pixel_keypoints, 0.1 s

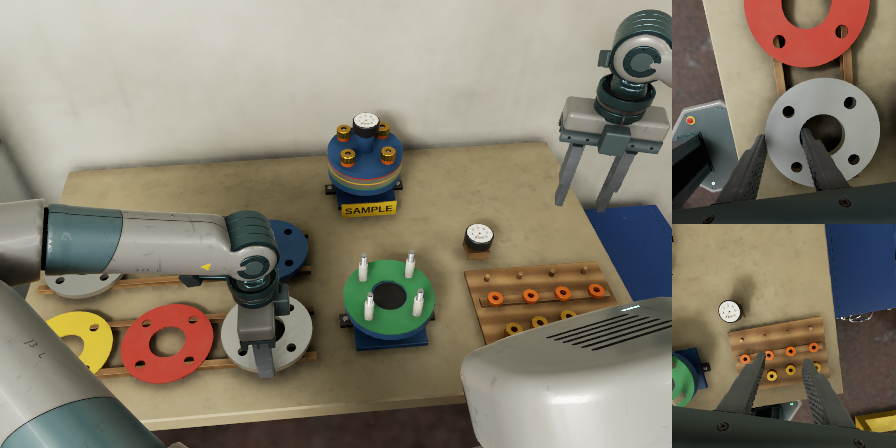R 380 -39 894, 1 69 73, 97 16 -17, 51. L -110 206 913, 1 69 72, -9 -72 69, 47. Camera 1688, -1 -69 -73

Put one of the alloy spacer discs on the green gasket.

R768369500 L428588450435640450436682462
